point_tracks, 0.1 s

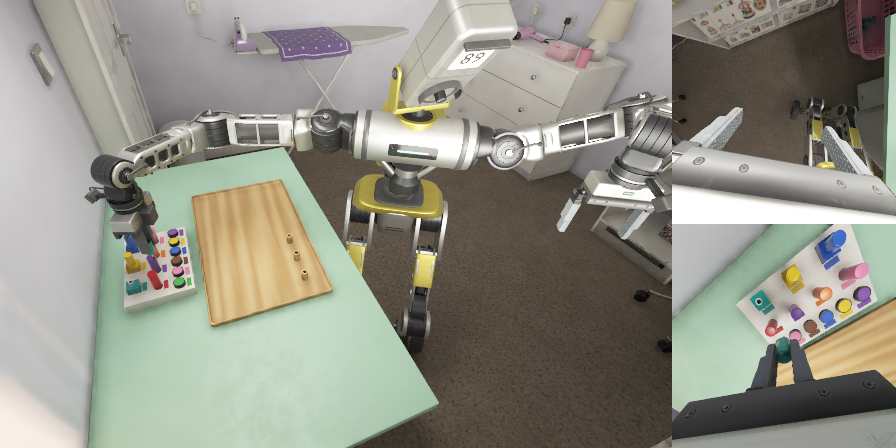R -451 51 860, -2 74 67, -2 -67 74, 19. L 527 8 736, -3 74 67, -99 -12 9, 110. Base. Camera 781, 3 -74 -67
0: (128.7, 205.2, 0.780)
1: (143.7, 250.0, 0.845)
2: (149.6, 238.5, 0.874)
10: (625.8, 178.8, 0.656)
11: (559.3, 223.2, 0.742)
12: (626.2, 231.1, 0.730)
base: (0.000, 0.000, 0.000)

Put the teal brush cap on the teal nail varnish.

0: (126.3, 201.9, 0.773)
1: (143.1, 244.5, 0.845)
2: (146.2, 238.5, 0.861)
10: (625.9, 178.8, 0.656)
11: (559.3, 223.3, 0.742)
12: (626.3, 231.1, 0.730)
